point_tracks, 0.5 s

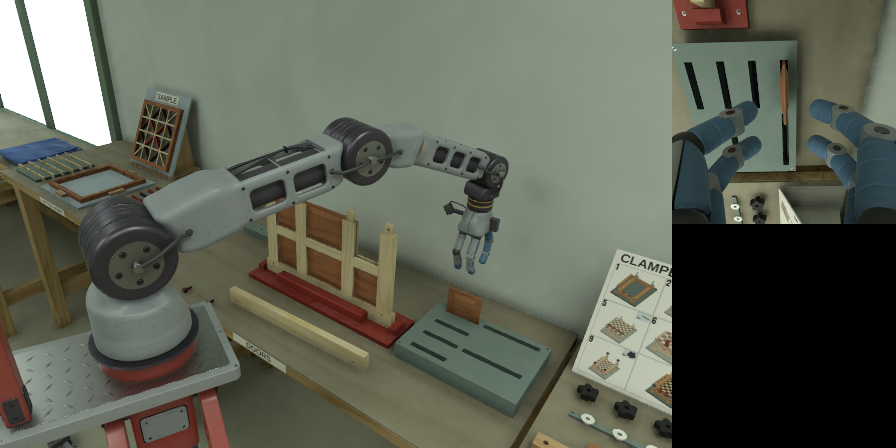R 340 94 1264, -1 89 46, 63 -35 69, 45, tips 18 -30 147, 18 31 147, -18 30 147, -18 -30 147. Base. Camera 872, 1 -89 -45
0: (476.5, 217.8, 1.210)
1: (463.9, 265.5, 1.242)
2: (475.4, 255.3, 1.287)
3: (0.018, -0.030, 0.147)
4: (0.018, 0.031, 0.147)
5: (-0.018, 0.030, 0.147)
6: (-0.018, -0.030, 0.147)
base: (0.000, 0.000, 0.000)

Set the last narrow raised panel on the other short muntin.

0: (473.7, 240.3, 1.237)
1: (461.5, 286.4, 1.270)
2: (472.9, 275.6, 1.315)
3: (0.019, -0.030, 0.147)
4: (0.018, 0.030, 0.147)
6: (-0.018, -0.031, 0.147)
